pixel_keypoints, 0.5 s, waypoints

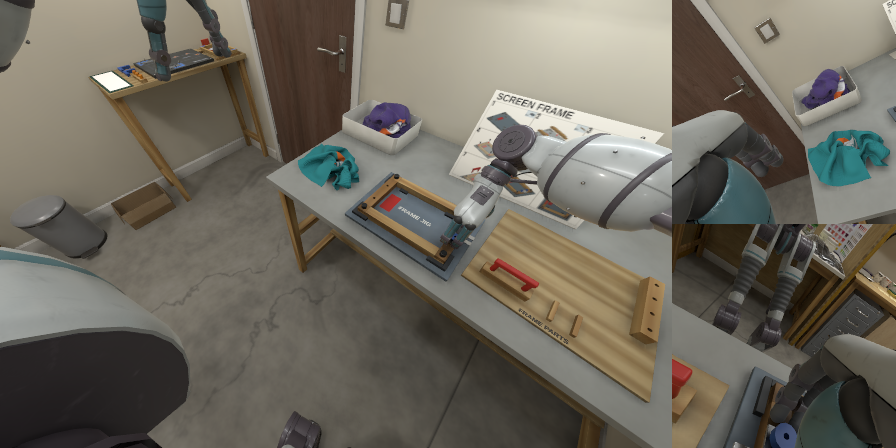R 337 34 658, -2 60 80, -76 51 -41, 26, tips 22 35 153, 34 81 154, 9 81 155. L -270 -317 449, 0 62 79, -46 70 -55, 119, tips 21 13 152, 30 -130 154, 6 -130 154. Base. Camera 601, 0 -62 -78

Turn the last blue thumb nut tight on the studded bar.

R638472506616508506619524500t500505500i500496500m500495500 L320125500327269500385235500 B500500500
